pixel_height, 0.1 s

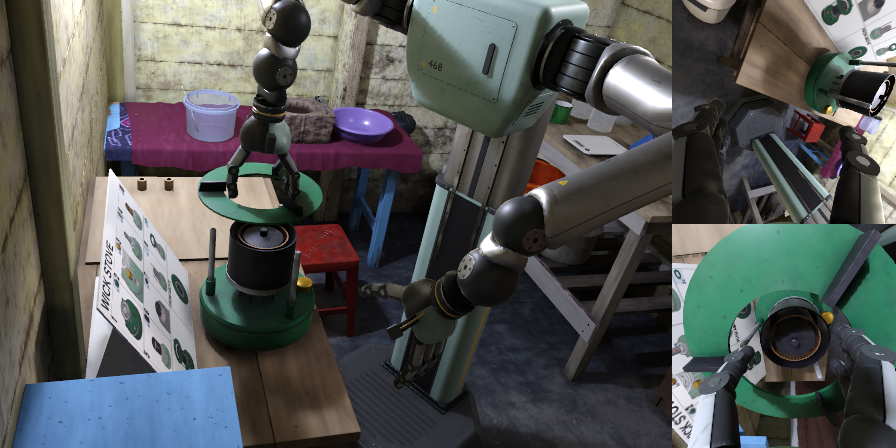R -70 558 1012, -5 100 -2, 96 5 26, 97, tips 0 -46 151, 23 63 148, 0 69 146, -23 64 147. L 174 623 719, -36 84 42, -53 -55 64, 126, tips 0 76 145, 23 -74 146, 0 -74 147, -23 -74 146. Base. Camera 846, 7 52 85, 99 -14 0

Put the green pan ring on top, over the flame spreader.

R262200275500500500530t500446477i500544475m500514495r500542476 L388331224500500500500t500500500i500500500m500501500r500499500 B500500500
